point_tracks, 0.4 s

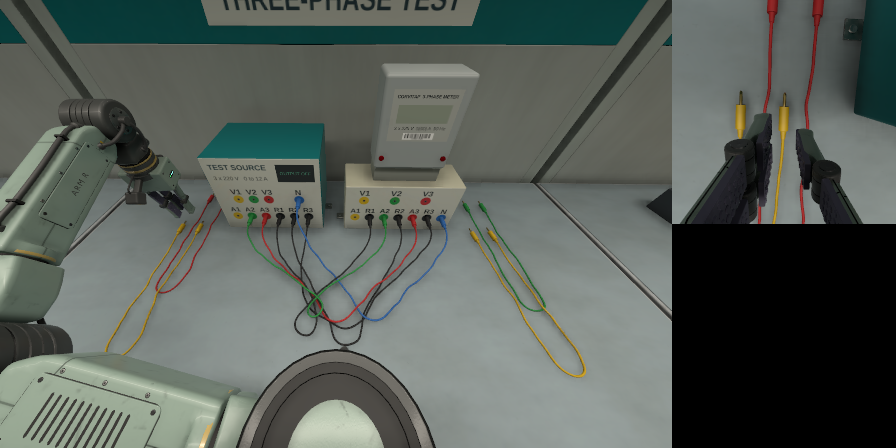R -401 -44 587, -1 53 85, 100 -3 3, 19. Base. Head 0 46. Camera 488, 0 -70 -72
0: (150.6, 173.6, 0.486)
1: (174.3, 206.6, 0.587)
2: (189.6, 206.1, 0.588)
base: (0.000, 0.000, 0.000)
head: (-0.001, 0.800)

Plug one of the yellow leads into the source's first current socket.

0: (157.3, 184.3, 0.505)
1: (180.1, 214.4, 0.606)
2: (193.6, 214.2, 0.607)
